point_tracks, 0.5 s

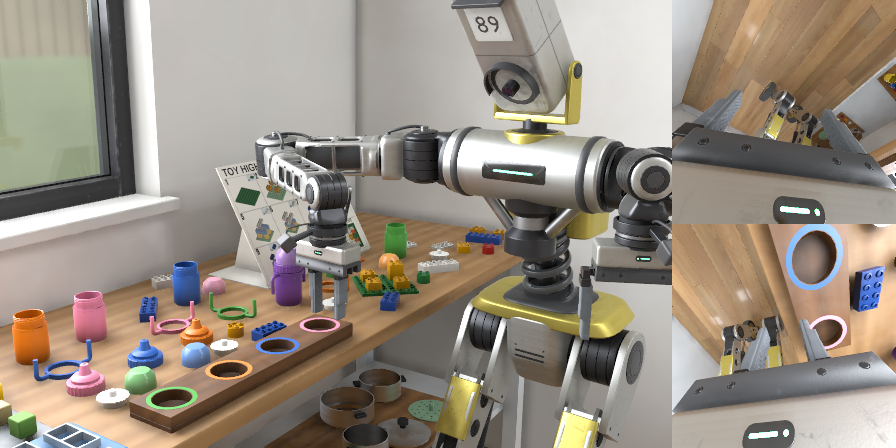R -14 148 1347, 1 97 23, -75 -15 64, 43. L 390 142 1008, 1 97 23, -98 -4 18, 110. Base. Camera 545, 0 -97 -23
0: (326.7, 241.4, 1.319)
1: (340.8, 311.6, 1.327)
2: (314.1, 303.7, 1.367)
10: (639.7, 242.5, 0.981)
11: (580.4, 327.7, 1.020)
12: (684.7, 334.0, 0.997)
base: (0.000, 0.000, 0.000)

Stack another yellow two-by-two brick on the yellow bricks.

0: (326.5, 241.4, 1.320)
1: (340.7, 311.6, 1.327)
2: (313.9, 303.7, 1.368)
10: (638.5, 242.4, 0.981)
11: (579.2, 327.7, 1.020)
12: (683.5, 333.9, 0.997)
base: (0.000, 0.000, -0.206)
